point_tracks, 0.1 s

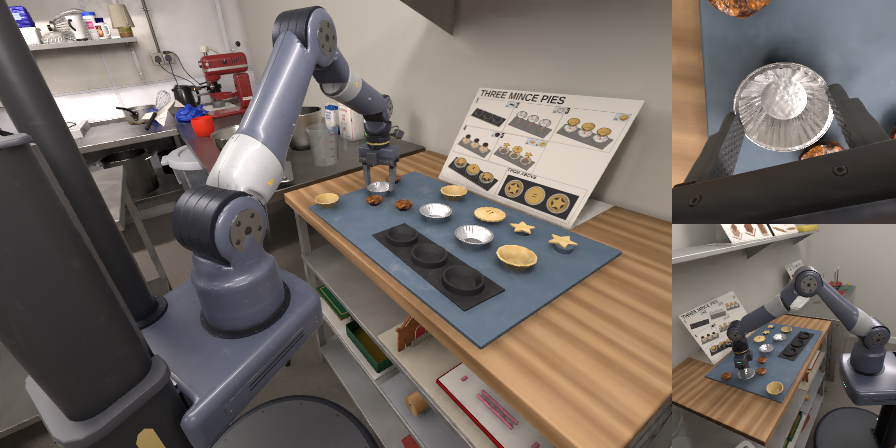R 134 -121 991, 10 87 49, 81 22 -54, 72. Base. Camera 437, -9 -86 -49
0: (377.5, 145.1, 0.933)
1: (365.8, 181.4, 1.016)
2: (392.4, 185.9, 0.966)
base: (0.000, 0.000, 0.000)

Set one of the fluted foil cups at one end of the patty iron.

0: (377.6, 144.2, 0.931)
1: (365.7, 180.6, 1.015)
2: (392.3, 185.2, 0.965)
